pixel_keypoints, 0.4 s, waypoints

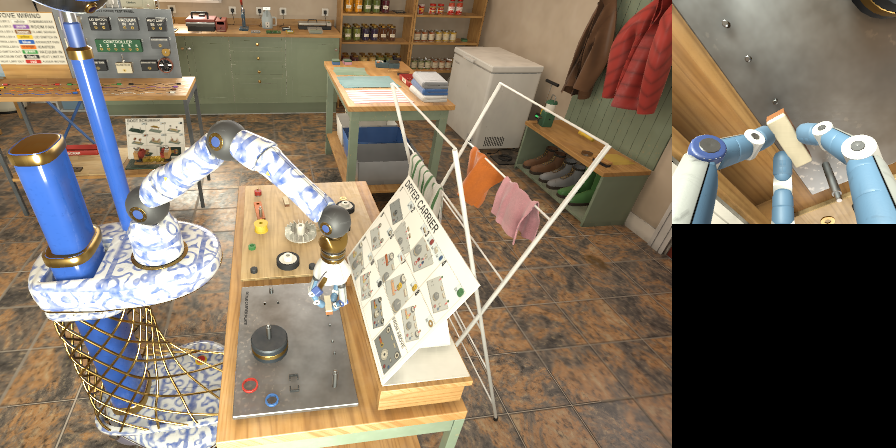R -14 201 1067, -4 82 57, -61 -47 64, 20, tips 0 -17 146, 18 11 147, -15 7 146. Base. Camera 837, 4 -83 -56

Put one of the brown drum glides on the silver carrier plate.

R495568499497624503491616494t500503499i492495497m505499498 B500500500
